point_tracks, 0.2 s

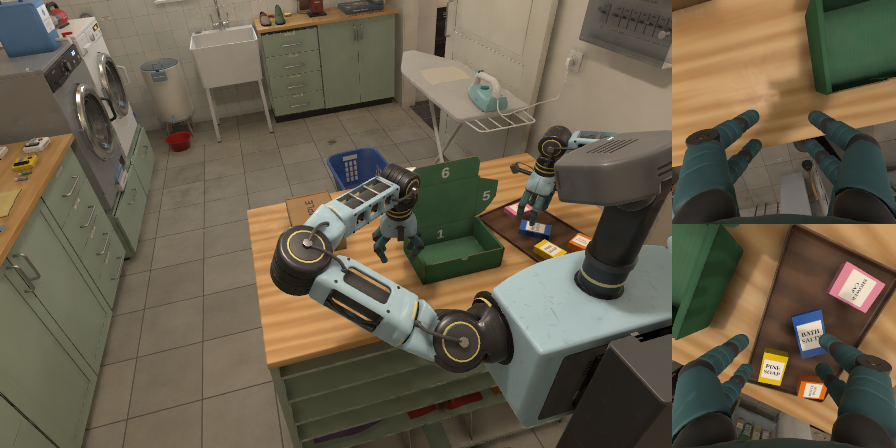R 562 -38 1197, 5 76 65, 67 -51 55, 72, tips 19 -44 131, 19 44 131, -19 44 131, -19 -44 131. L 152 69 1038, 9 70 70, 100 -7 -5, 50, tips 19 33 131, 19 -34 131, -19 -34 131, -19 32 131. Base. Camera 1756, -8 -78 -62
0: (543.2, 174.7, 1.119)
1: (525.0, 217.9, 1.172)
2: (538.1, 202.1, 1.222)
3: (0.019, -0.044, 0.131)
4: (0.019, 0.044, 0.131)
5: (-0.019, 0.044, 0.131)
6: (-0.019, -0.044, 0.131)
10: (397.4, 216.1, 0.953)
11: (410.8, 249.9, 1.036)
12: (382.3, 251.8, 1.040)
13: (0.019, 0.033, 0.131)
14: (0.019, -0.034, 0.131)
15: (-0.019, -0.034, 0.131)
16: (-0.019, 0.032, 0.131)
base: (0.000, 0.000, 0.000)

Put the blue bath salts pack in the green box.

0: (548.2, 175.4, 1.169)
1: (536.4, 218.8, 1.212)
2: (540.7, 201.5, 1.274)
4: (0.019, 0.045, 0.131)
10: (394.6, 216.4, 0.951)
11: (408.4, 251.0, 1.032)
12: (379.5, 252.5, 1.037)
13: (0.019, 0.034, 0.131)
16: (-0.019, 0.033, 0.131)
